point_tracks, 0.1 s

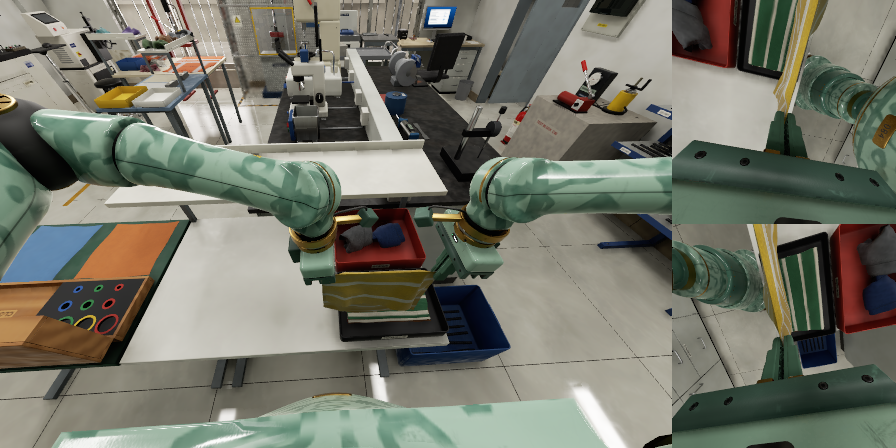R 204 95 441, -11 67 73, -5 -74 67, 3. L -19 100 434, 10 66 74, 5 74 -67, 3. Base. Head -3 48. Camera 691, 0 -67 -74
0: (472.5, 231.8, 0.354)
1: (440.7, 276.4, 0.433)
2: (436.5, 266.1, 0.449)
10: (315.0, 236.2, 0.345)
11: (325.3, 280.1, 0.426)
12: (325.0, 269.4, 0.442)
base: (0.000, 0.000, 0.000)
head: (-0.051, 0.836)

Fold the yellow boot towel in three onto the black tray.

0: (484.2, 233.2, 0.352)
1: (450.7, 278.3, 0.431)
2: (445.6, 266.8, 0.448)
10: (326.6, 238.1, 0.344)
11: (334.8, 282.4, 0.425)
12: (334.1, 270.3, 0.442)
head: (-0.054, 0.838)
